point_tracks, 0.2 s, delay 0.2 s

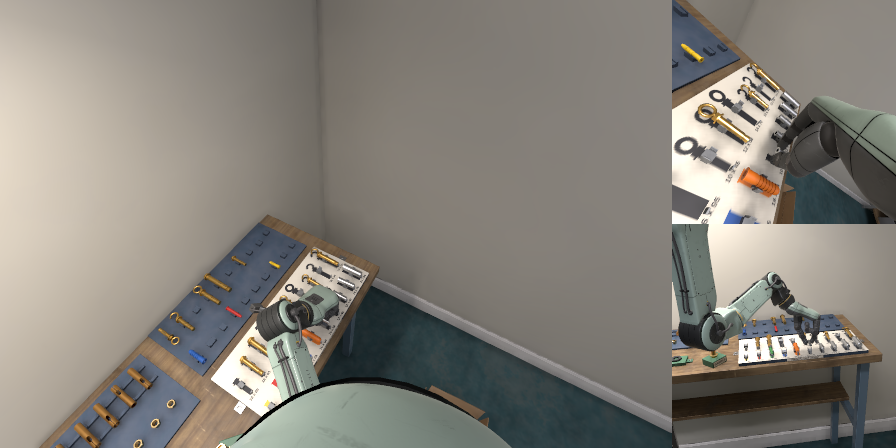R -43 261 897, 11 66 75, 53 -67 51, 0, tips 20 44 148, 22 69 150, 8 53 77, -13 51 69. Base. Camera 910, 0 -65 -76
0: (312.7, 294.9, 0.808)
1: (317.6, 318.7, 0.892)
2: (321.5, 312.9, 0.903)
3: (0.020, 0.044, 0.148)
4: (0.022, 0.069, 0.150)
5: (0.008, 0.053, 0.077)
6: (-0.013, 0.051, 0.069)
base: (0.000, 0.000, 0.000)

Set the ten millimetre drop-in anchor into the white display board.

0: (313.1, 297.6, 0.819)
1: (317.9, 320.9, 0.903)
2: (321.8, 315.1, 0.914)
3: (0.020, 0.048, 0.147)
4: (0.023, 0.065, 0.149)
5: (0.008, 0.053, 0.078)
6: (-0.014, 0.051, 0.069)
